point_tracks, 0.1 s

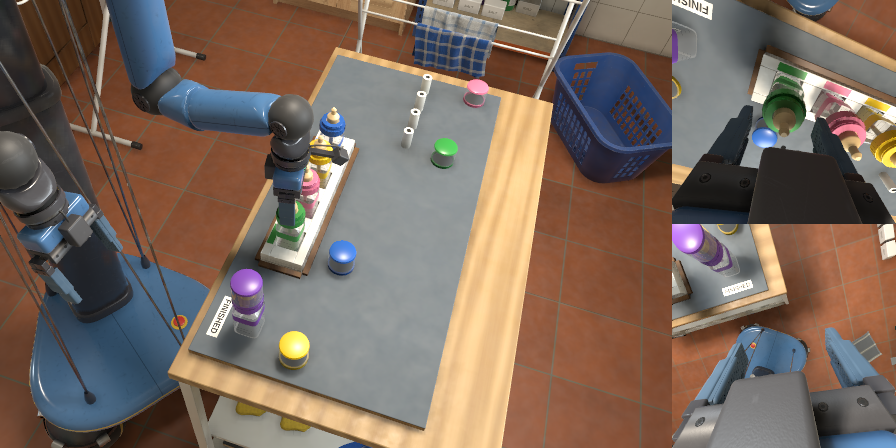R -378 70 968, 23 68 69, -40 72 -57, 94. L -87 -40 1209, -6 61 79, 13 -78 61, 72. Base. Camera 1950, 7 -60 -80
0: (48.3, 214.3, 0.884)
1: (112.8, 240.9, 1.001)
2: (67.0, 296.9, 0.935)
10: (290.0, 159.4, 1.114)
11: (294.1, 184.5, 1.237)
12: (286.0, 220.8, 1.181)
base: (0.000, 0.000, 0.000)

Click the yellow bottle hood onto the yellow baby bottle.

0: (48.0, 214.2, 0.884)
1: (112.6, 240.8, 1.001)
2: (66.8, 296.8, 0.935)
10: (280.9, 138.3, 1.082)
11: (292.5, 170.2, 1.202)
12: (284.3, 205.1, 1.142)
